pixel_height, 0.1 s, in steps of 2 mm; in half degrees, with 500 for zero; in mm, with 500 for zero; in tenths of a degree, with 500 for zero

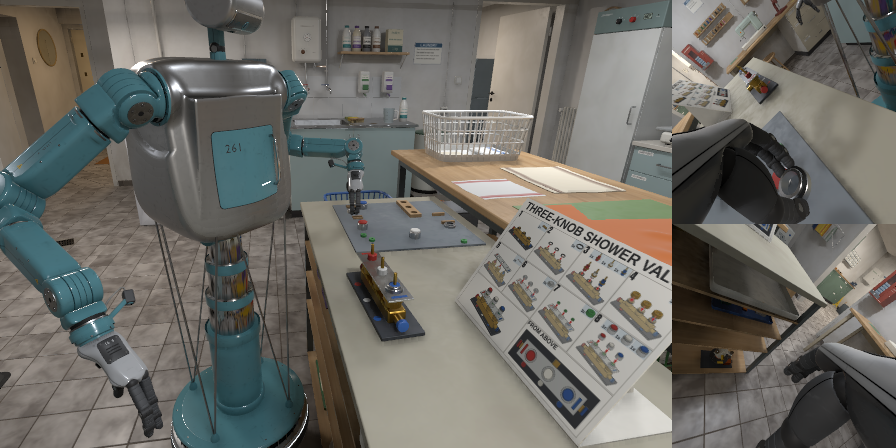R -337 539 526, 0 100 0, 80 0 -60, 96, tips 15 -12 123, 21 106 124, 4 106 125. L 66 467 1371, 0 100 1, -12 0 99, 36, tips 15 -19 124, 24 -71 125, 7 -70 125. Base. Camera 1337, 0 36 93, 100 -1 0

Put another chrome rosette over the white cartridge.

R135406399 L358205449499505500485t500493499i500503499m500502500 B500500500
